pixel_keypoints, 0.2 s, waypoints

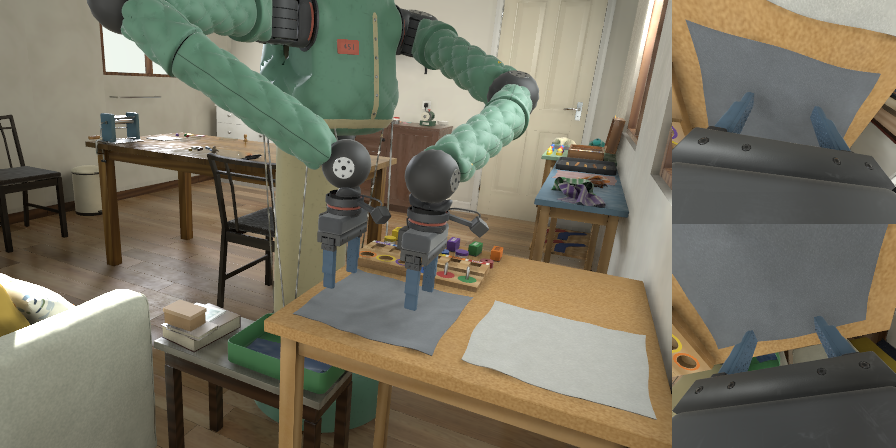R 10 94 932, -4 96 28, -48 22 -85, 81. L 148 122 863, -5 96 28, -48 22 -85, 80. Base. Camera 1151, 5 -96 -28

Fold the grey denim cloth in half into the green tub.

R506494506 L588517505572630505590600505 B500500500
